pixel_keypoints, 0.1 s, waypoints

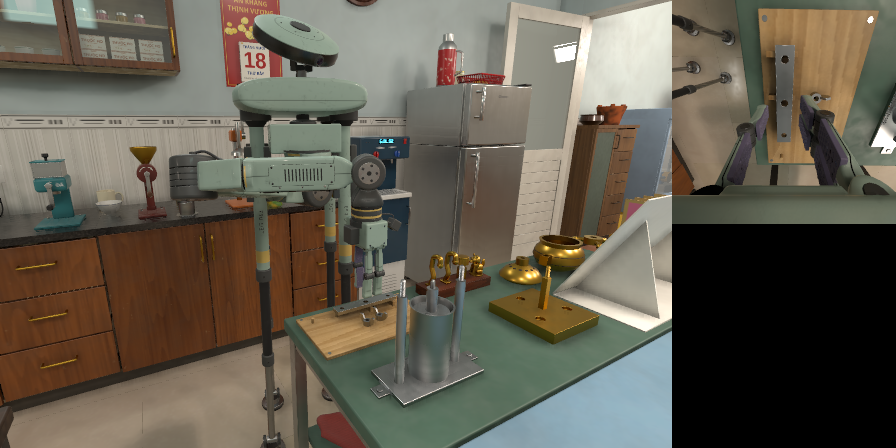R 65 131 798, 1 97 26, 47 22 -85, 40. Base. Camera 397, -1 -97 -26

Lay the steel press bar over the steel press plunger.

R529530511522600505535614515 B500500500
